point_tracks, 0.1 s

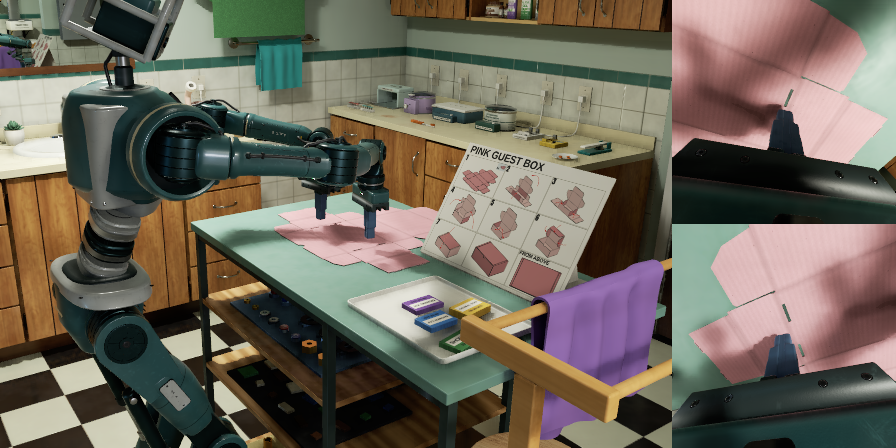R 84 23 1791, 0 94 33, -43 -30 85, 0. L -42 -26 1964, -1 95 31, -67 -24 70, 0. Base. Camera 641, 0 -95 -32
0: (369.5, 186.1, 1.752)
1: (370.5, 233.3, 1.783)
2: (366.8, 230.8, 1.800)
10: (319.9, 171.4, 1.926)
11: (317.4, 212.9, 1.971)
12: (322.2, 214.6, 1.957)
base: (0.000, 0.000, 0.000)

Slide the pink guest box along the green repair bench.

0: (369.3, 193.9, 1.758)
1: (370.3, 240.8, 1.789)
2: (366.6, 238.3, 1.806)
10: (319.9, 177.1, 1.932)
11: (317.4, 218.4, 1.976)
12: (322.2, 220.1, 1.962)
